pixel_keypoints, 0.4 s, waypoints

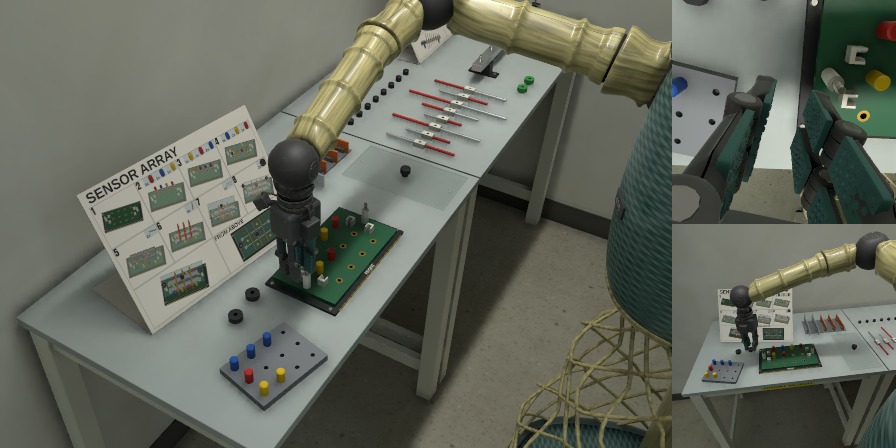R -74 77 1373, -1 77 64, 71 -44 55, 24. Camera 1058, 1 -77 -64

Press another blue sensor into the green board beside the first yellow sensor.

R432536455426620457443601458
